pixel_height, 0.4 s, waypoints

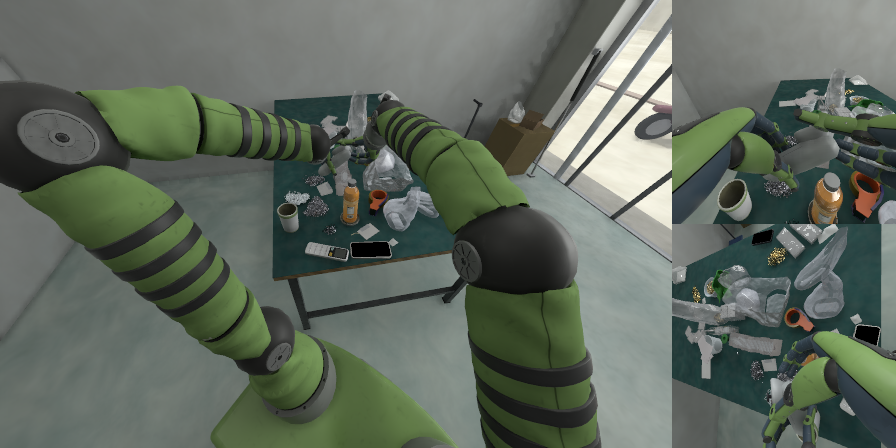R 32 379 671, -71 41 58, 62 75 23, 74, tips 15 -4 144, 23 84 144, 6 85 144. L -17 431 641, 34 88 33, 51 12 -85, 29, tips 15 -24 148, 23 -67 144, 6 -69 145. Camera 742, 0 74 67, 100 0 0

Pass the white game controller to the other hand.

R342148359500500500476t500514501i500485500m500487500 L330167311500500500485t500480499i498520492m501513494
